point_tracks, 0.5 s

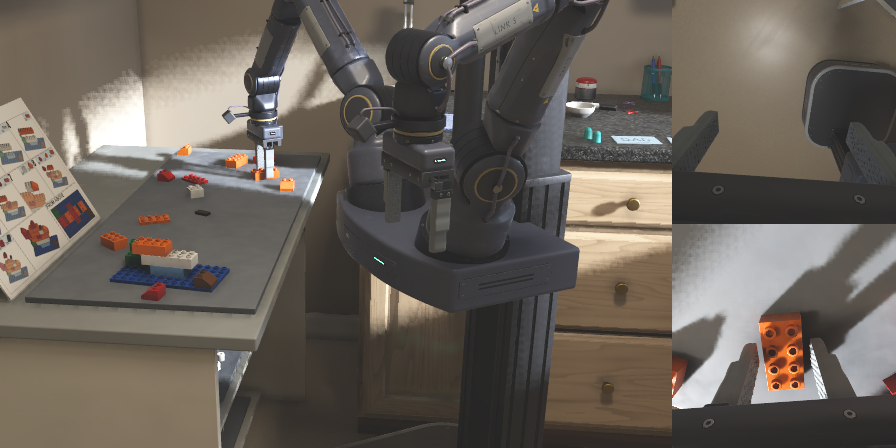R -177 -133 2108, 0 94 35, -44 -31 84, 43. L 104 4 1126, -1 94 34, -41 -32 85, 110. Base. Camera 632, 1 -94 -34
0: (262.4, 122.1, 2.066)
1: (268.7, 172.7, 2.081)
2: (259.2, 166.1, 2.135)
10: (416.8, 138.3, 1.085)
11: (390.2, 211.5, 1.182)
12: (438.5, 242.7, 1.071)
base: (0.000, 0.000, 0.000)

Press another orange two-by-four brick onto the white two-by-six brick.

0: (262.8, 122.4, 2.066)
1: (265.6, 170.7, 2.099)
2: (262.6, 168.6, 2.116)
10: (416.9, 138.4, 1.085)
11: (390.3, 211.5, 1.182)
12: (438.6, 242.9, 1.070)
